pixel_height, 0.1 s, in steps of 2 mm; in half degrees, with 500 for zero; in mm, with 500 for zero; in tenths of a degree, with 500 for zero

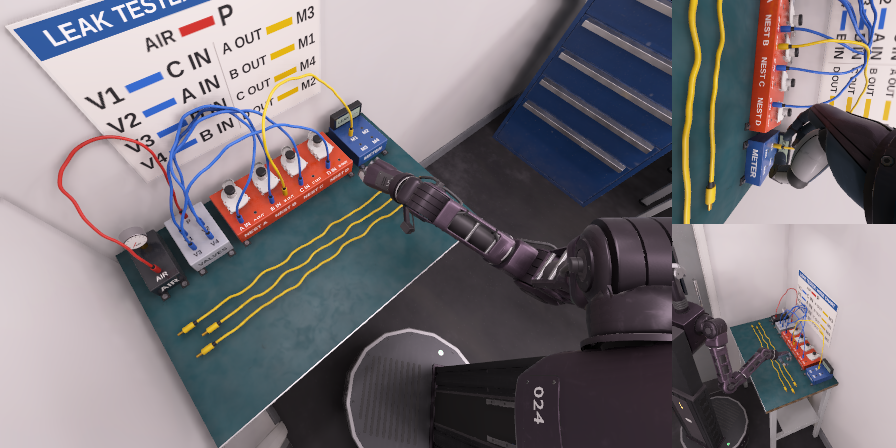R 126 618 448, 16 67 73, -96 -8 28, 10, tips 14 24 90, 14 56 92, 5 37 62, -8 34 56, -18 32 50. Base. Camera 1525, 3 89 45, 100 -4 0

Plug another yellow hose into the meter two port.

R383171450496518500500t499499500i500501500m500500500r500500500l500500500 B500500500
